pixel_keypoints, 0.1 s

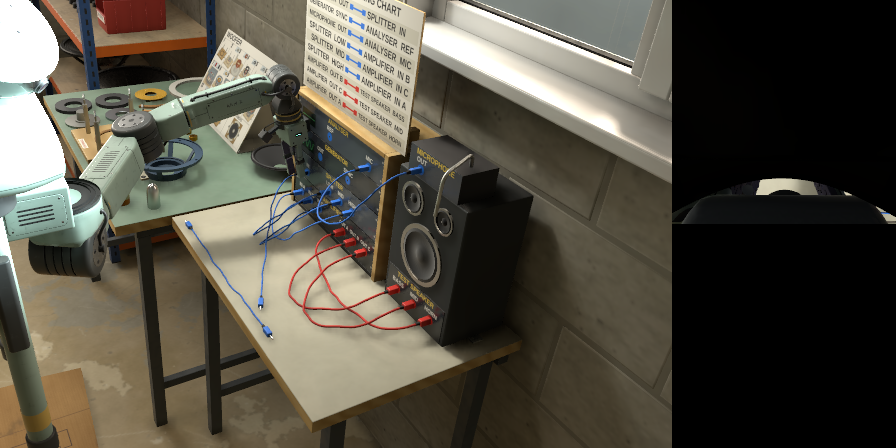R -99 -145 1772, 11 79 61, 51 48 -72, 21. Base. Camera 954, 7 -85 -52

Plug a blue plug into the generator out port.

R453354497457409497464419497
